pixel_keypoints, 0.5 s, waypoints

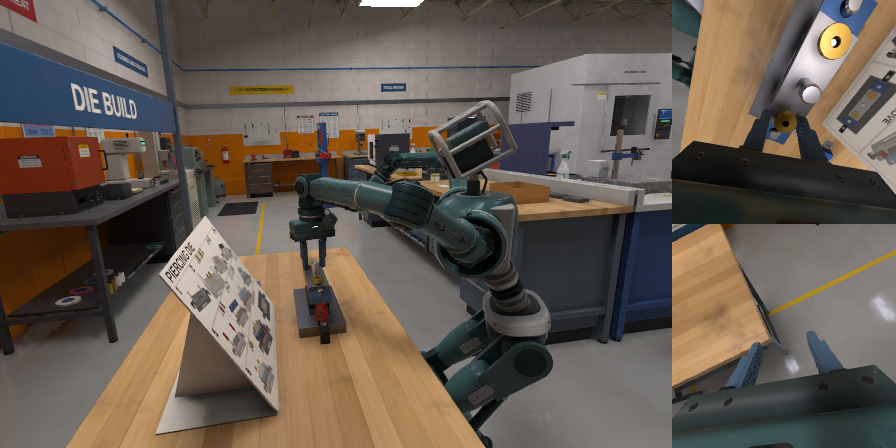R 107 -100 1540, -60 76 24, 9 -24 97, 62. L -59 106 985, 3 97 23, -91 12 -39, 37. Base. Camera 445, -4 -97 -23

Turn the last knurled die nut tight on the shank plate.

R542429500 L475492500473558509481557491 B500500500
